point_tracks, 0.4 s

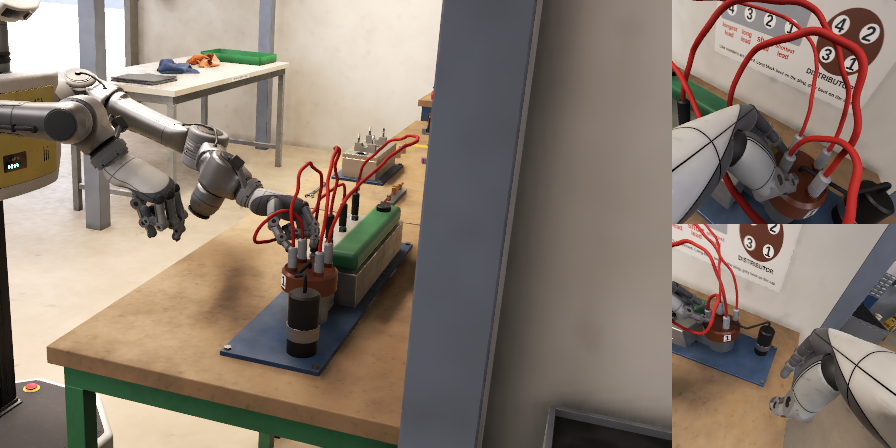R -298 13 1362, 7 86 50, 92 14 -37, 17, tips 15 27 134, 17 74 135, 7 47 80, -11 43 71. L -71 39 1559, 30 81 -51, -92 10 -39, 18, tips 15 -26 134, 16 -76 135, 7 -46 78, -11 -43 71. Base. Camera 673, 6 -95 -31
0: (149.9, 168.1, 1.301)
1: (153.7, 228.7, 1.369)
2: (171.9, 231.9, 1.355)
3: (0.015, 0.027, 0.134)
4: (0.017, 0.074, 0.135)
5: (0.007, 0.047, 0.080)
6: (-0.011, 0.043, 0.071)
10: (283.1, 194.7, 1.620)
11: (290.3, 243.5, 1.551)
12: (308.3, 241.5, 1.566)
13: (0.015, -0.026, 0.134)
14: (0.016, -0.076, 0.135)
15: (0.007, -0.046, 0.078)
16: (-0.011, -0.043, 0.071)
base: (0.000, 0.000, 0.000)

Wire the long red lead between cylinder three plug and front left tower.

0: (150.0, 168.2, 1.301)
1: (153.7, 228.8, 1.369)
2: (172.1, 232.0, 1.355)
4: (0.016, 0.075, 0.135)
5: (0.007, 0.047, 0.079)
10: (278.4, 180.6, 1.638)
11: (285.4, 228.2, 1.570)
12: (303.1, 226.4, 1.585)
14: (0.016, -0.075, 0.135)
15: (0.007, -0.046, 0.079)
